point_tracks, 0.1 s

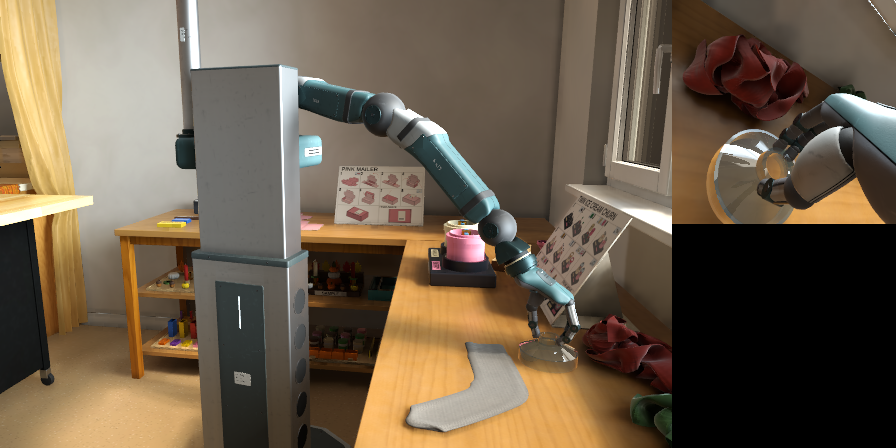R 428 221 1050, 1 98 19, 79 11 -60, 33, tips 15 21 124, 21 69 126, 4 69 125. Base. Camera 1224, -1 -98 -19
0: (553.3, 275.8, 1.027)
1: (535.5, 330.5, 1.066)
2: (562.8, 336.7, 1.034)
3: (0.015, 0.021, 0.124)
4: (0.021, 0.069, 0.126)
5: (0.004, 0.069, 0.125)
base: (0.000, 0.000, 0.000)

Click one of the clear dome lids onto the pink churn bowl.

0: (553.4, 272.0, 1.027)
1: (539.5, 327.7, 1.061)
2: (558.9, 332.0, 1.039)
3: (0.017, 0.042, 0.119)
4: (0.021, 0.055, 0.122)
5: (0.004, 0.063, 0.123)
